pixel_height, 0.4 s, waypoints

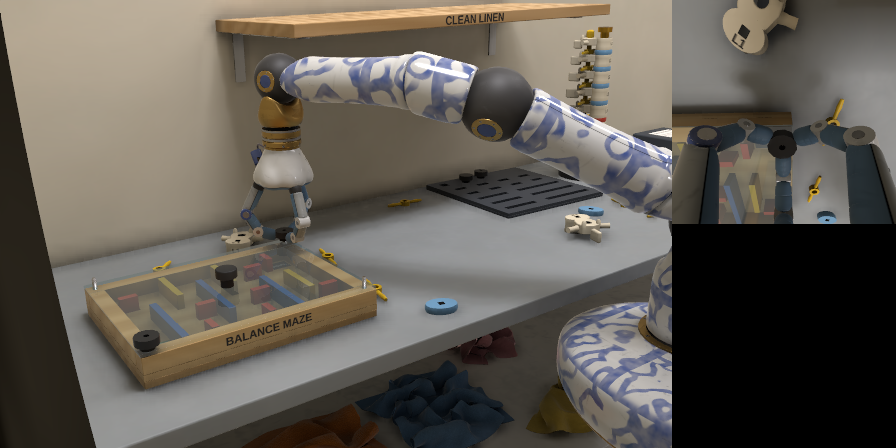R -91 382 1083, -1 100 0, 100 1 2, 24, tips 0 -22 132, 17 10 132, -17 9 133. Base. Camera 433, -1 32 95, 100 3 0

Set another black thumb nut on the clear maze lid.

R284237051500413500506t500497498i503500497m498502498 B500500500
